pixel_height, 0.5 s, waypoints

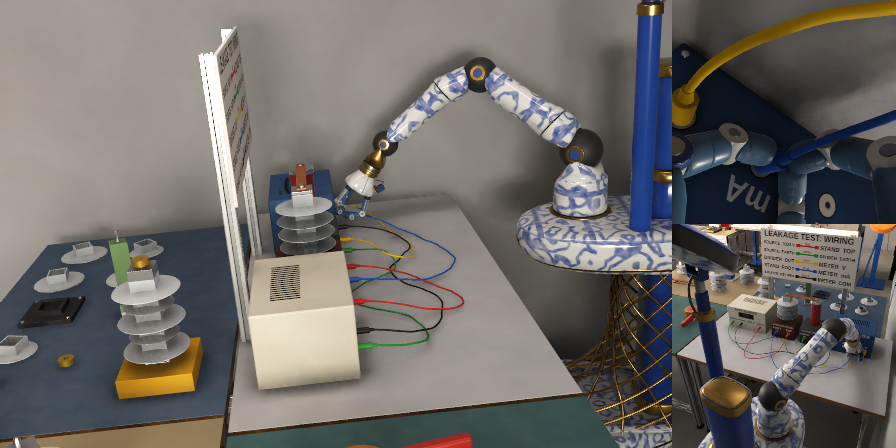R -52 745 2122, -58 82 -1, 15 10 -98, 6, tips 0 -14 133, 7 6 131, -4 8 130. Base. Camera 787, -3 34 94, 100 9 0

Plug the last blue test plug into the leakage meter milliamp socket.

R341214043500500500526t500491499i513505502m482504502 B500500500
